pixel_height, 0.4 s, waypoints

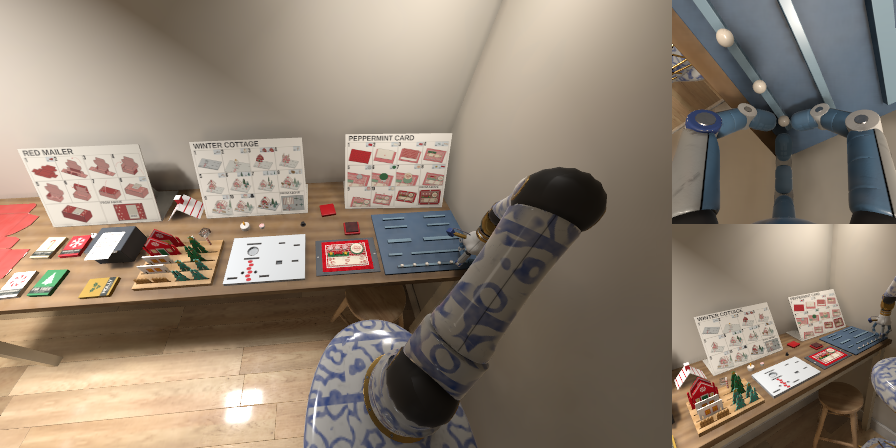R 448 701 438, 0 100 5, 82 -3 57, 18, tips 0 -17 133, 15 8 133, -14 8 133. Base. Head -5 49. Camera 727, 0 76 65, 100 0 0

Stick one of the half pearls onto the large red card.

R462261017500500500487t500507500i494497500m506497500
